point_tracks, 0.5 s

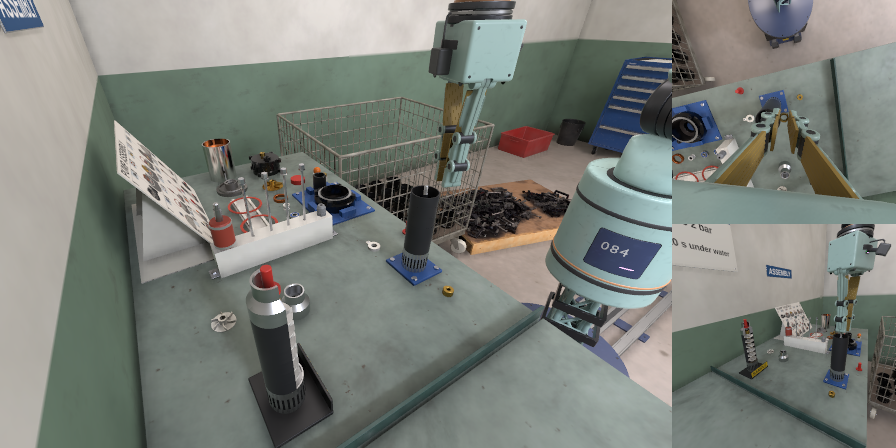R 212 -98 596, 1 84 54, 17 53 -83, 17. Base. Camera 508, -1 -83 -55
0: (460.7, 104.1, 0.531)
1: (443.5, 167.0, 0.611)
2: (452.6, 174.7, 0.581)
base: (0.000, 0.000, 0.000)

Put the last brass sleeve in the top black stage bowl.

0: (439.1, 104.3, 0.557)
1: (424.5, 164.8, 0.636)
2: (432.7, 171.0, 0.610)
